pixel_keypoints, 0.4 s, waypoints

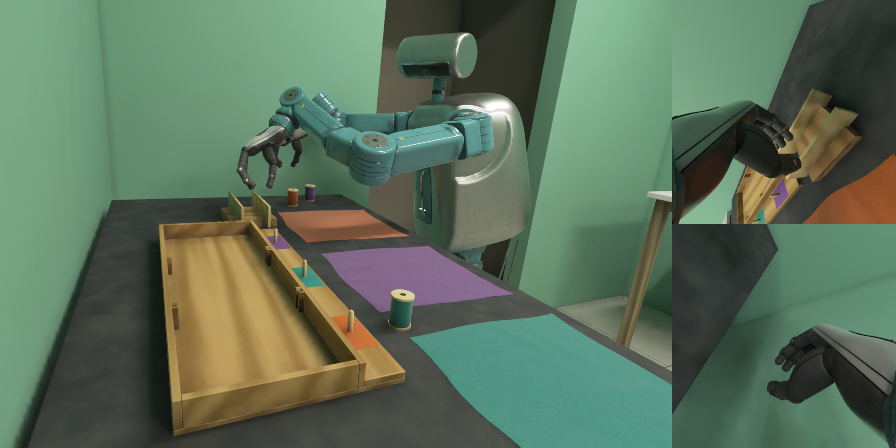R -160 -198 1350, -10 75 66, -99 -4 -10, 26, tips 15 26 124, 24 67 125, 6 68 126. L -181 -98 996, 11 99 -12, 92 -5 40, 27, tips 15 -26 125, 24 -68 126, 6 -68 126. Base. Camera 1087, 7 -96 -28

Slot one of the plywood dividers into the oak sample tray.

R451358500456408500445407500i500500500m501500499 L420399516t500500500i500501500m500499499
